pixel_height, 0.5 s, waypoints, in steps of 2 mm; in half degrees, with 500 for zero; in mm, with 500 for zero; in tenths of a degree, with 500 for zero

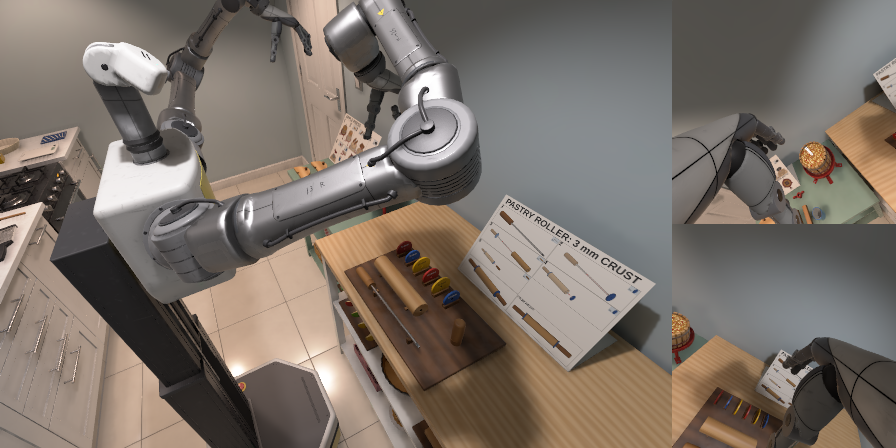R 94 323 738, -6 100 3, 93 5 35, 104, tips 9 -10 133, 26 112 135, 7 113 135, -11 44 71. L -171 234 1180, 0 100 0, -91 0 -42, 104, tips 9 10 133, 25 -112 135, 7 -113 135, -11 -113 131. Base. Camera 1752, -6 63 78, 99 10 0

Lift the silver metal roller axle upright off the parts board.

R394143692520552539500t500500500i499500500r500500500 L290054759500500500500 B500500500
